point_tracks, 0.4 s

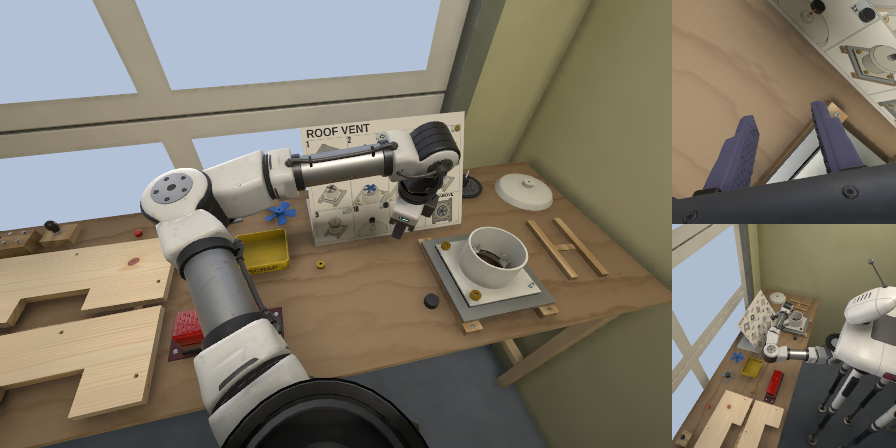R 141 -1 629, -1 49 87, 41 -79 45, 44. Base. Camera 607, 0 -68 -73
0: (413.9, 190.1, 0.524)
1: (395.5, 234.7, 0.614)
2: (404.5, 211.2, 0.644)
base: (0.000, 0.000, 0.000)

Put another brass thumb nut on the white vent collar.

0: (350.0, 213.1, 0.513)
1: (340.0, 244.8, 0.619)
2: (352.1, 219.0, 0.637)
